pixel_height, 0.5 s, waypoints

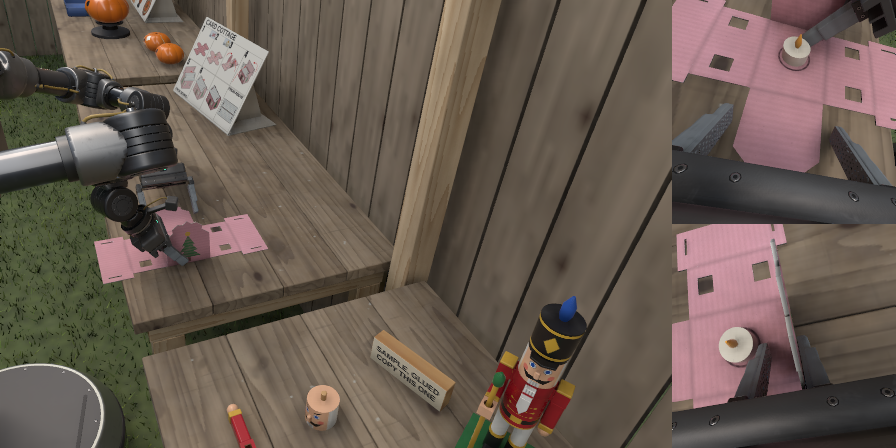R -280 802 973, 52 81 25, 45 -1 -89, 31. L -339 796 1130, 32 69 -64, -89 0 -45, 110. Base. Camera 819, 6 57 82, 99 -10 0

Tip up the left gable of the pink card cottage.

R180256010498500501501 L168208020502500502500 B500500500
